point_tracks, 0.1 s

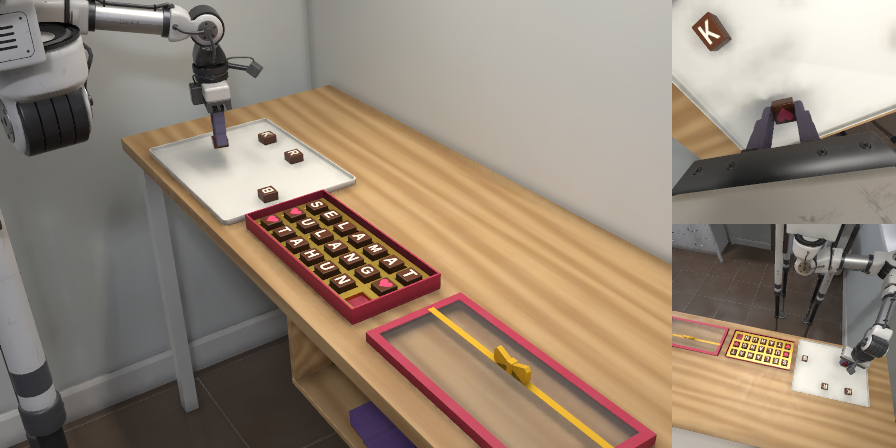R -232 -177 1620, 5 86 50, 29 47 -83, 29. Base. Camera 706, -4 -87 -50
0: (211.2, 77.6, 1.560)
1: (216.9, 130.1, 1.641)
2: (221.1, 139.5, 1.600)
base: (0.000, 0.000, 0.000)

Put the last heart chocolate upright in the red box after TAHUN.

0: (223.7, 84.3, 1.507)
1: (232.6, 138.4, 1.587)
2: (229.1, 148.5, 1.546)
